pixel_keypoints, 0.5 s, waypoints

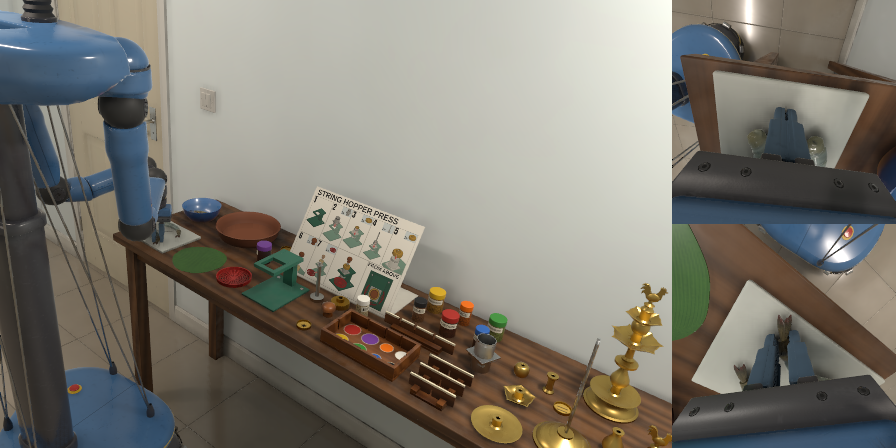R -627 49 1971, -9 90 43, -98 -1 -18, 15. L -691 -1 2067, -9 90 43, 64 -27 72, 2. Base. Camera 965, 9 -90 -43

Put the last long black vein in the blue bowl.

R321473500330519501315519499 L312446499317490501310493497 B500500500
